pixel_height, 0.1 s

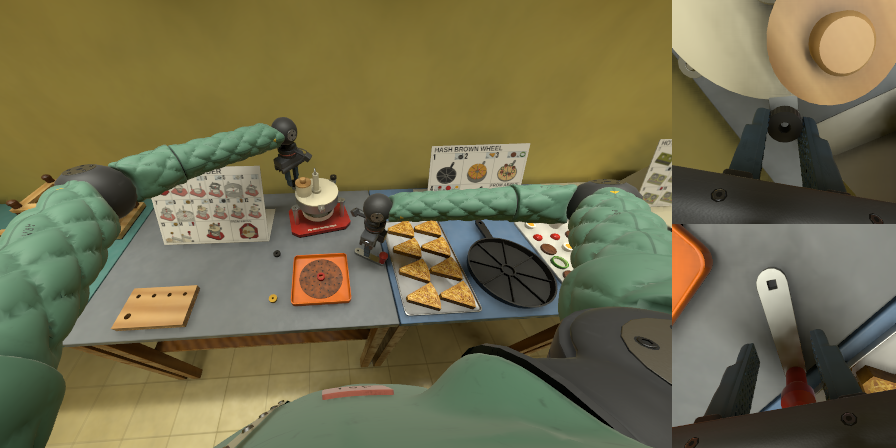R 126 677 487, 0 100 0, 52 0 86, 45. L -176 562 742, 0 100 0, -63 0 -78, 26. Base. Head -14 47. Camera 736, 0 74 67, 100 0 0

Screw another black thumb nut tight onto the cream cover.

R369248059 L292180172500556500475 B500500500
